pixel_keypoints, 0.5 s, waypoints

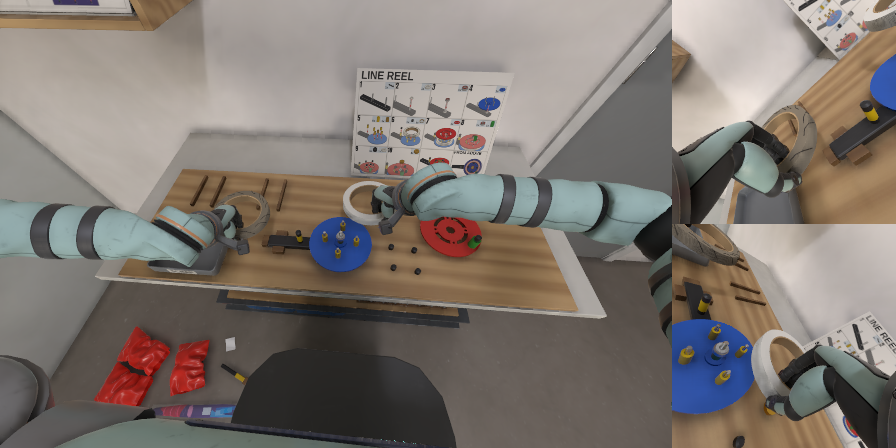R 103 -17 569, 1 57 82, -39 -76 53, 12, tips 13 25 104, 18 49 106, 3 51 105. L -222 21 555, 0 49 87, 8 87 -49, 13, tips 12 -25 104, 17 -50 105, 3 -52 105. Base. Camera 587, -1 -56 -83

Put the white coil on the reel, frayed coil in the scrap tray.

R525468437524525454518515442t502518494i499486495m500494498 L329484522360531524356522509t501484495i500511496m500506498 B500500500
